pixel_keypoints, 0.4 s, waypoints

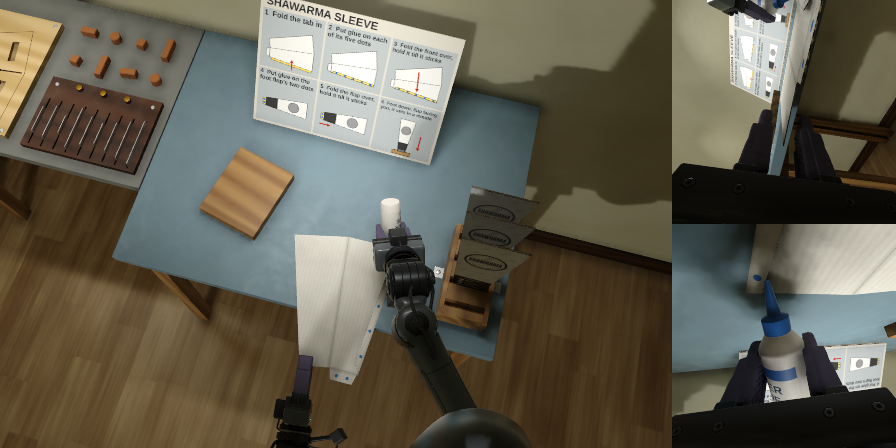R 114 15 1329, -7 -43 90, -99 10 -3, 39. L -61 280 1293, 14 -93 34, -1 35 94, 26. Base. Camera 2091, 0 -35 -94

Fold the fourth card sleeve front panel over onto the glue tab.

R566545510562504509552505510 L461797500470708500469703500 B500500500
